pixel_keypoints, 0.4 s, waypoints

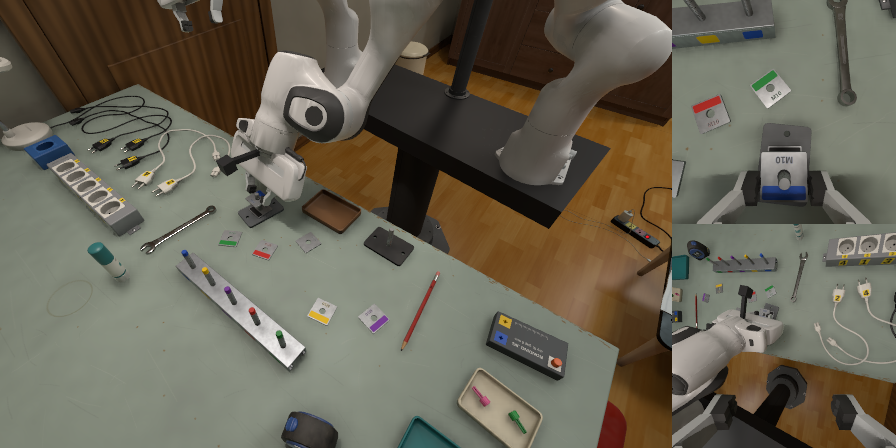R -257 -386 611, 9 92 39, -81 -16 56, 80. L -167 -66 696, -35 83 43, -70 -54 47, 39. Camera 539, -1 -65 -76

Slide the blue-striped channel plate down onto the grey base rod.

R347108500 L439391531418457525431474533
